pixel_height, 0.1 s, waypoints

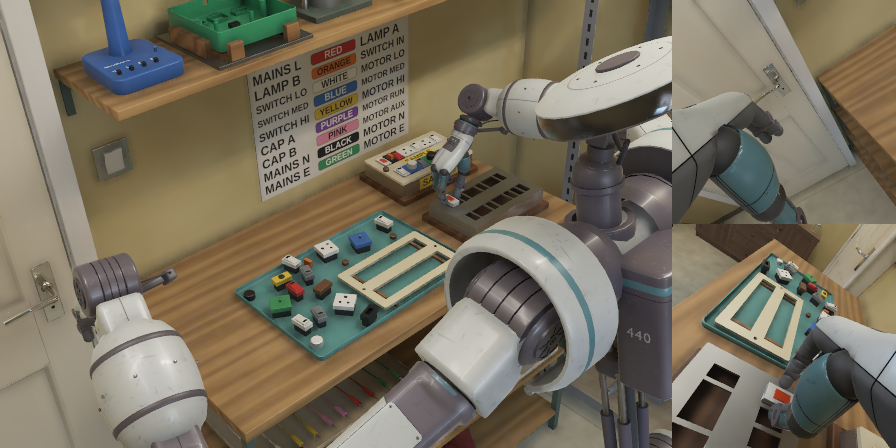R 241 1161 1818, 1 100 0, -80 1 -61, 13, tips 22 35 153, 23 79 155, 9 56 79. L -435 960 1053, 0 100 0, 65 0 -76, 119, tips 21 14 152, 30 -130 154, 6 -130 154. Base. Camera 1249, -3 56 83, 100 5 0

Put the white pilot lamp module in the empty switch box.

R449191100500500501509t500494500i499508499m500498504 L114348289 B500500500
